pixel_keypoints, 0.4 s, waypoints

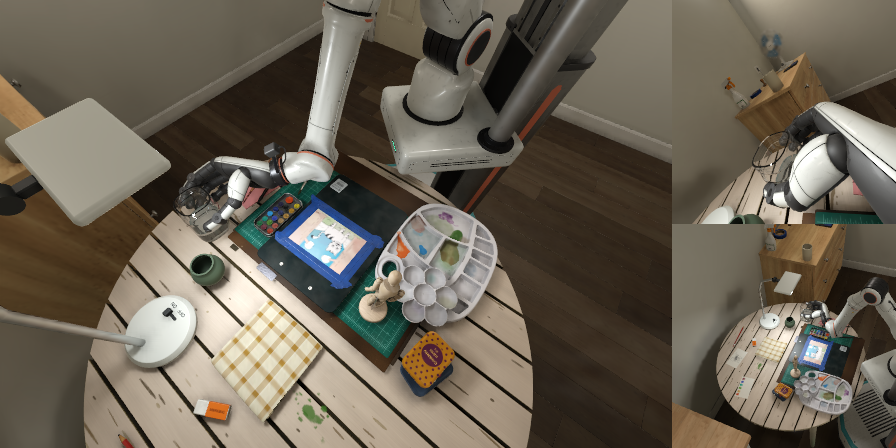R -312 -29 616, -64 76 -4, -73 -59 35, 74, tips 22 19 177, 30 114 178, 6 115 178, -18 114 173, -39 114 155. Camera 596, 0 -50 -86

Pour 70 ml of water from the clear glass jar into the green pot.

R398420501373494505354464496t501540492i499478497m500487498r500495499l500497500
